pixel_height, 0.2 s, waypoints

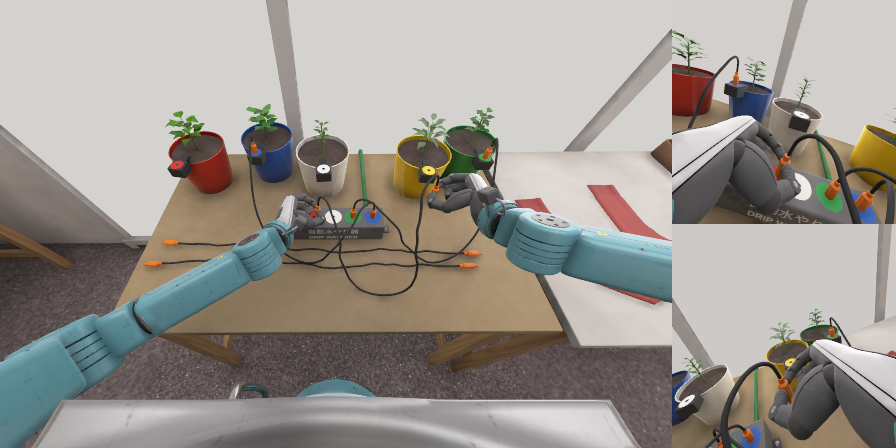R 196 391 366, -70 55 46, 56 0 83, 3, tips 17 34 105, 18 59 107, 6 45 62. L -38 489 397, 74 53 41, 48 1 -88, 3, tips 19 -34 106, 19 -58 108, 7 -46 62. Base. Head 0 54. Camera 592, 0 81 59, 100 0 0

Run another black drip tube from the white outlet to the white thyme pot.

R429192202500500500497t500505498i501494496m500499501 L334207093502500500497t500486493i502514491m500501501 B500499500 E499498
